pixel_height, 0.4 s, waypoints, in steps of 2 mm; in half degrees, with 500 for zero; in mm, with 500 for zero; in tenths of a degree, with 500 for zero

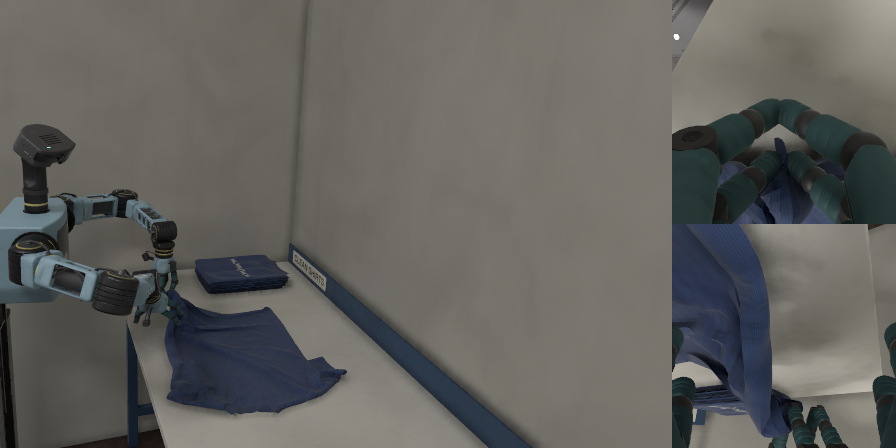R -493 845 1730, -1 79 62, -100 0 -2, 112, tips 18 -66 131, 19 66 131, -19 66 131, -19 -67 131. L -520 830 1882, -1 100 0, 44 0 90, 0, tips 19 2 131, 19 -7 132, -19 -8 133, -19 8 133. Base. Camera 1750, 2 27 96, 100 -9 0

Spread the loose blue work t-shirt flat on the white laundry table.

Ri500500500m500499500r500500500 L167290462500534499501t500473482i500540469m500541469r500459469 B500500500
